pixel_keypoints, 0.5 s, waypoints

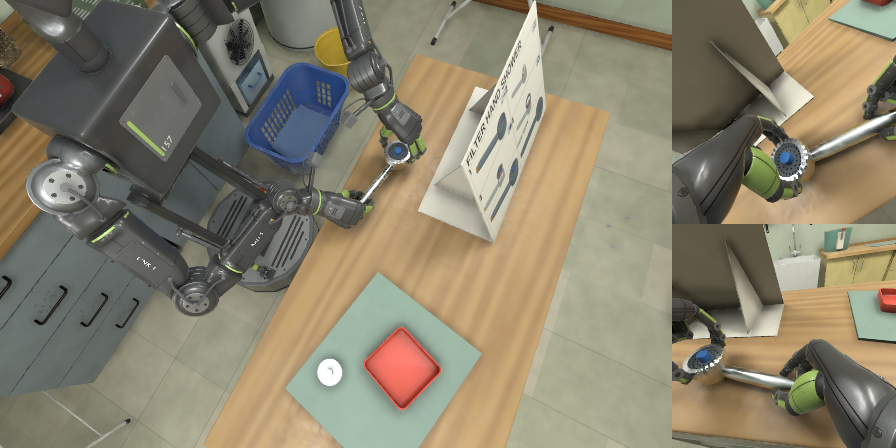R 73 -65 832, 50 -28 82, 77 57 -28, 10, tips 15 30 124, 15 64 125, 6 45 63, -10 43 56, -22 42 51. L 159 -186 831, 9 33 94, -84 -49 25, 62, tips 14 -7 125, 24 -85 125, 6 -84 125, -10 -43 56, -22 -41 51. Base. Camera 783, -9 -33 -94

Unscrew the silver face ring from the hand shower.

R505478500525457498531463501t503509497i502491498m500500500r500500500l500500500 L566346499549398485573383514t504462492i499518498m500519496r500501500l500500500
